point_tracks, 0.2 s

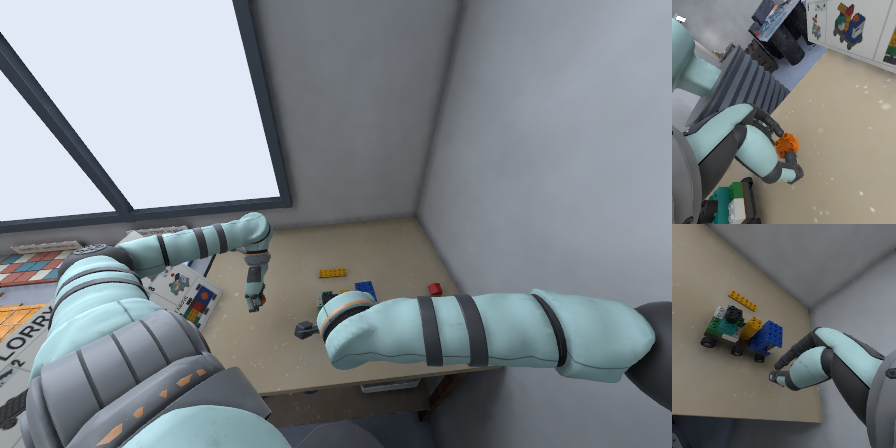R 51 206 462, 5 78 63, 33 -60 72, 0, tips 13 31 105, 14 47 106, 5 36 62. L -210 213 619, 5 77 63, -4 -63 77, 16, tips 14 -19 91, 14 -59 91, 5 -37 56. Base. Head 40 35. Camera 622, -5 -78 -63
0: (360.5, 288.4, 0.386)
1: (358.3, 327.6, 0.454)
2: (360.7, 318.6, 0.469)
3: (0.013, 0.031, 0.105)
4: (0.014, 0.047, 0.106)
5: (0.005, 0.036, 0.062)
10: (246.2, 272.8, 0.543)
11: (260.6, 294.5, 0.633)
12: (257.7, 306.2, 0.605)
13: (0.014, -0.019, 0.091)
14: (0.014, -0.059, 0.091)
15: (0.005, -0.037, 0.056)
base: (0.000, 0.000, 0.000)
head: (0.698, 0.612)

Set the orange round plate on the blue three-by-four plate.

0: (360.8, 288.2, 0.387)
1: (358.4, 327.5, 0.455)
2: (360.9, 318.5, 0.469)
3: (0.013, 0.030, 0.105)
10: (262.7, 265.8, 0.531)
11: (274.6, 290.0, 0.618)
12: (272.8, 300.4, 0.593)
13: (0.014, -0.021, 0.090)
14: (0.015, -0.055, 0.090)
15: (0.005, -0.038, 0.055)
